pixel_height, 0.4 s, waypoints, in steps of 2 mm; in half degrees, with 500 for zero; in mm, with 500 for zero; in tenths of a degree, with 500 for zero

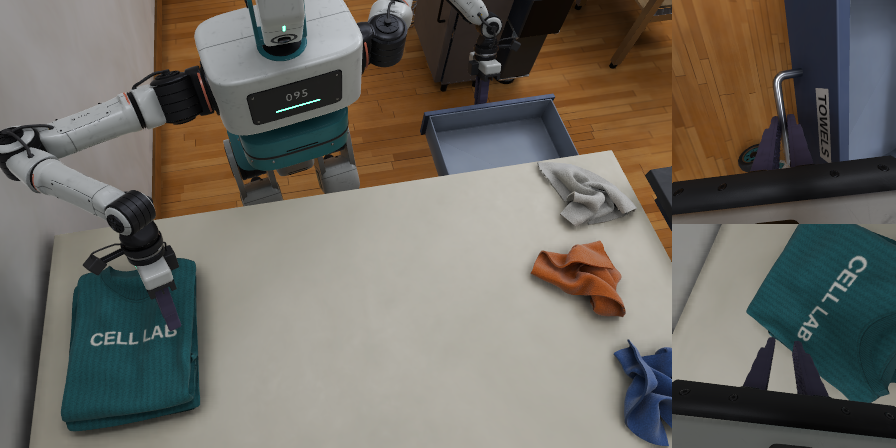R -348 921 268, 3 90 -43, -55 38 75, 28. L 435 1175 1010, 7 91 -42, 16 -42 -89, 12. Base. Camera 1871, -2 89 46, 100 2 0

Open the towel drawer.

R170316475 L478106348501501499490
